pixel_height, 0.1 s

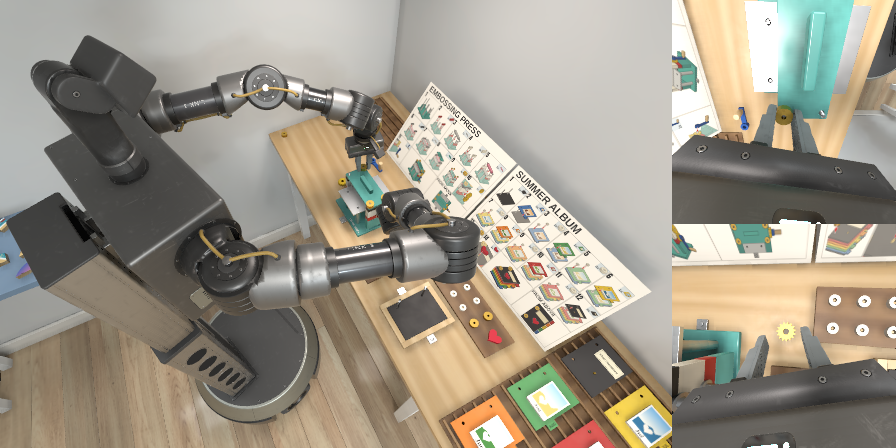R 199 956 585, 38 87 32, 65 0 -76, 46. L 58 877 791, 0 100 0, -97 0 -25, 22. Base. Camera 1027, -3 84 54, 100 4 0

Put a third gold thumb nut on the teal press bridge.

R410230071500500500500 L363165150500503500492 B500500500
